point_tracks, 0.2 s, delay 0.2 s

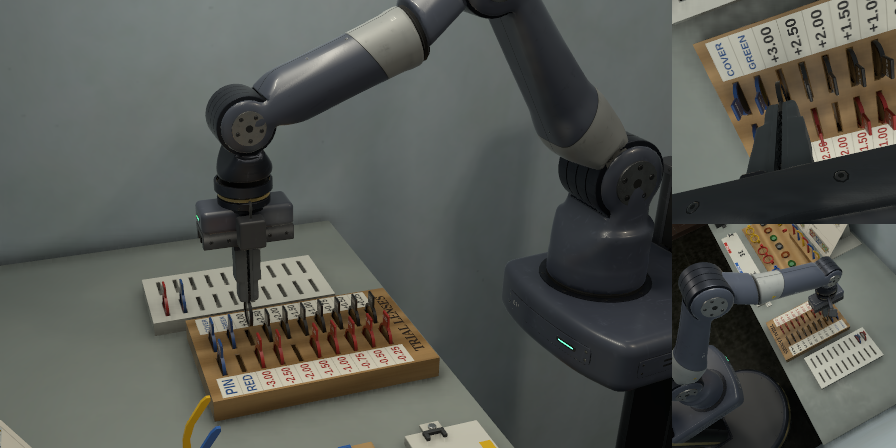R -111 83 1050, -1 91 41, 95 -12 29, 2. Camera 609, 0 -91 -41
0: (243.1, 201.0, 1.000)
1: (238.1, 289.9, 1.047)
2: (255.1, 287.4, 1.053)

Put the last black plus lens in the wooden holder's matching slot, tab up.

0: (244.4, 210.2, 1.005)
1: (239.9, 298.4, 1.052)
2: (255.4, 296.0, 1.058)
